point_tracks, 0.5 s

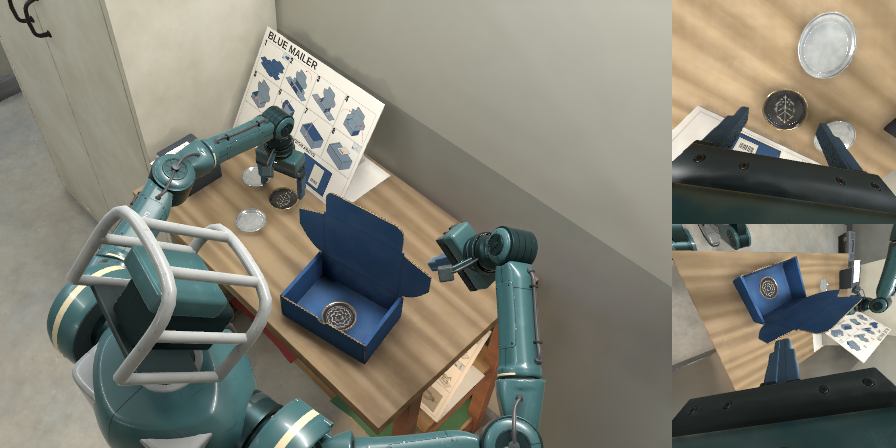R 184 73 1307, -45 17 88, -57 -81 -13, 0. L -131 -93 1762, 0 64 77, -88 -37 31, 94. Base. Camera 1340, 0 -65 -76
0: (476.5, 254.0, 1.202)
1: (438.7, 267.1, 1.308)
2: (432.7, 258.4, 1.306)
10: (278.6, 150.1, 1.670)
11: (262.1, 177.1, 1.780)
12: (301.8, 193.3, 1.745)
base: (0.000, 0.000, 0.000)

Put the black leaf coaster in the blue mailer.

0: (476.5, 253.9, 1.202)
1: (438.8, 267.2, 1.308)
2: (432.7, 258.3, 1.306)
10: (278.9, 158.4, 1.691)
11: (262.6, 184.5, 1.801)
12: (301.8, 200.7, 1.765)
